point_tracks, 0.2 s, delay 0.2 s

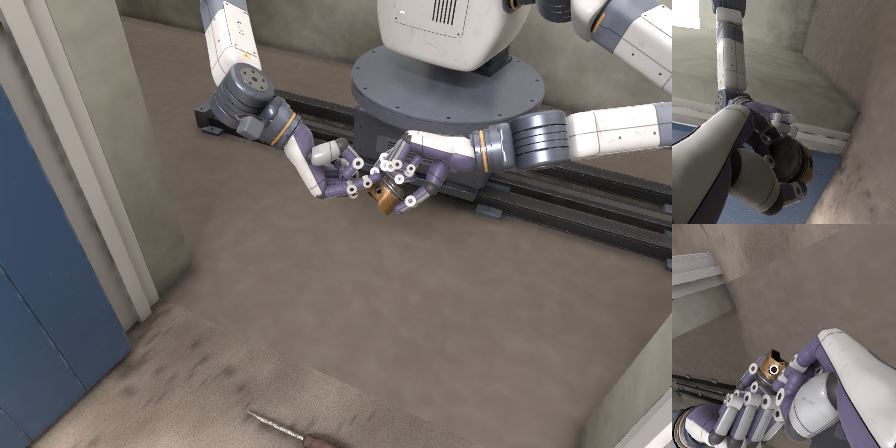R 56 -73 708, 100 4 3, -5 90 43, 0, tips 22 44 80, 17 49 125, 6 44 75, -10 41 67, -22 39 60. L 78 -48 714, -67 70 24, 67 71 -21, 22, tips 17 -18 124, 16 -75 125, 6 -36 76, -10 -43 56, -22 -42 51. Base. Camera 746, 1 -74 -67
0: (292.1, 171.1, 0.704)
1: (372.6, 168.0, 0.704)
2: (371.5, 180.6, 0.712)
3: (0.022, 0.044, 0.080)
4: (0.017, 0.049, 0.125)
5: (0.006, 0.044, 0.075)
6: (-0.010, 0.041, 0.067)
7: (-0.022, 0.039, 0.060)
10: (443.8, 132.0, 0.685)
11: (396.1, 201.1, 0.710)
12: (376.8, 181.5, 0.719)
13: (0.017, -0.018, 0.124)
14: (0.016, -0.075, 0.125)
15: (0.006, -0.036, 0.076)
16: (-0.010, -0.043, 0.056)
17: (-0.022, -0.042, 0.051)
base: (0.000, 0.000, 0.000)

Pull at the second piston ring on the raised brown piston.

0: (301.8, 166.4, 0.702)
1: (382.4, 162.5, 0.702)
2: (381.3, 175.2, 0.710)
3: (0.021, 0.044, 0.080)
4: (0.016, 0.049, 0.125)
5: (0.006, 0.044, 0.074)
6: (-0.010, 0.041, 0.066)
10: (442.1, 132.6, 0.685)
11: (391.5, 198.4, 0.711)
12: (378.9, 185.8, 0.717)
13: (0.019, -0.062, 0.107)
14: (0.021, -0.031, 0.106)
15: (0.006, -0.032, 0.076)
16: (-0.010, -0.043, 0.055)
17: (-0.021, -0.042, 0.051)
